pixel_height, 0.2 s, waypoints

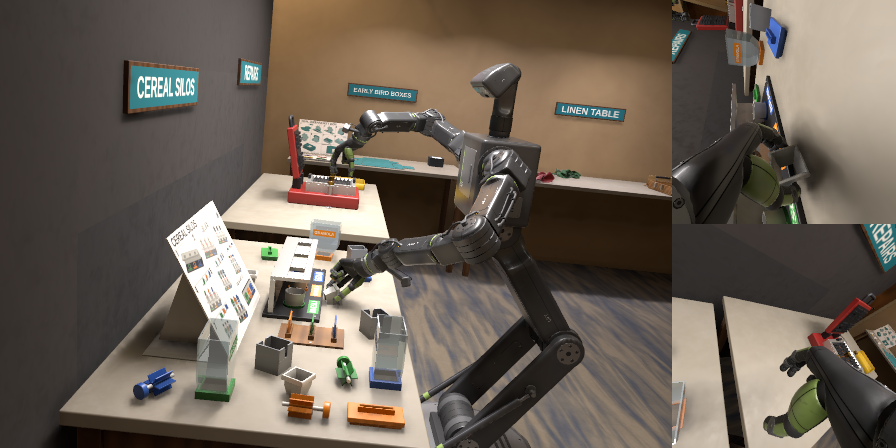R 55 312 2239, 1 100 0, -69 1 72, 68, tips 15 5 125, 24 88 126, 6 88 125, -10 40 66, -22 39 60. L 53 579 1644, -65 74 -18, 26 0 -96, 45, tips 15 -16 125, 24 -76 125, 6 -76 125, -10 -40 66, -21 -39 59. Base. Camera 605, 2 22 97, 99 -10 0

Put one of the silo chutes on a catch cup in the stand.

R341171293500500500501t500500500i500501500r500500500l500500500 L333293026500500500492t500496500i500505500m500505500r500500500l500500500 B500500500
